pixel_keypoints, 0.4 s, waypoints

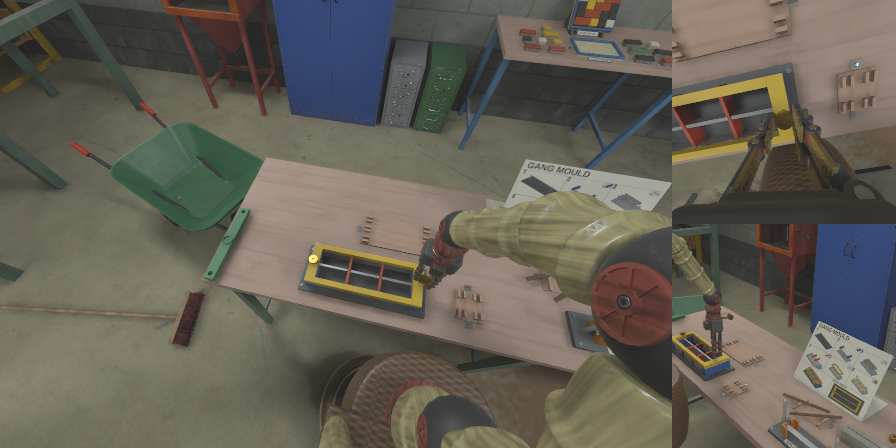R 265 162 789, 0 54 84, 92 32 -21, 27. Base. Camera 876, 0 -53 -85

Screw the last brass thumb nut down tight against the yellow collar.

R599555504580576502592583505 B500500500
